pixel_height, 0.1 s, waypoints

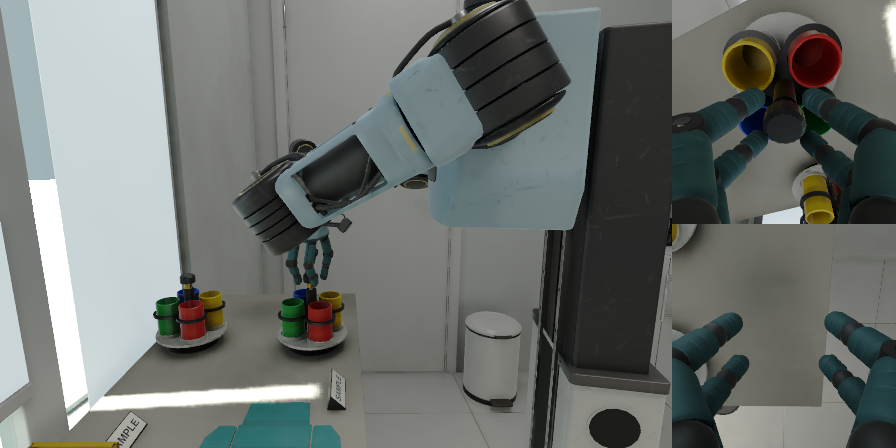R -145 218 1008, -29 96 0, 0 0 100, 57, tips 19 -37 131, 19 37 131, -19 36 131, -19 -36 131. L -57 259 791, 0 100 0, -41 0 -91, 25, tips 19 20 131, 19 -21 131, -19 -21 131, -19 21 131. Base. Camera 411, 0 19 98, 100 2 0

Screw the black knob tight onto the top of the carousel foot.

R281234193500499500499t500500500i500500500m500500500r500500500 L310275152500495500501t500500500i500500500m500499500r500500500 B500501500
